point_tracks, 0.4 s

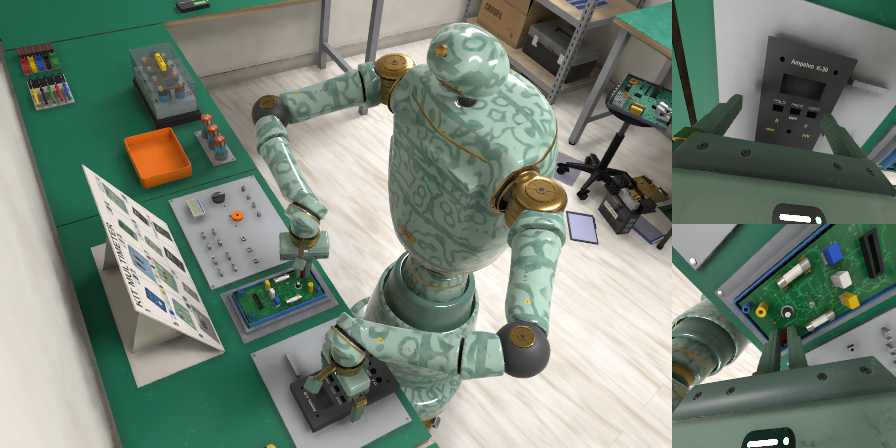R -81 113 1387, -8 67 74, -99 4 -14, 11. L 10 342 1184, -8 67 73, -48 -67 56, 110. Base. Camera 1953, 8 -67 -73
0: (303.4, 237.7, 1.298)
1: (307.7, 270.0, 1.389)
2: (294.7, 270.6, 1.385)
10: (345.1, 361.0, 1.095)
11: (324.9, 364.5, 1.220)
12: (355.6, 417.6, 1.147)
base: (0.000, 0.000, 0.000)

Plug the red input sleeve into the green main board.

0: (303.5, 237.9, 1.298)
1: (311.0, 270.0, 1.390)
2: (291.8, 270.9, 1.383)
10: (345.2, 360.7, 1.095)
11: (324.9, 364.3, 1.220)
12: (355.7, 417.3, 1.146)
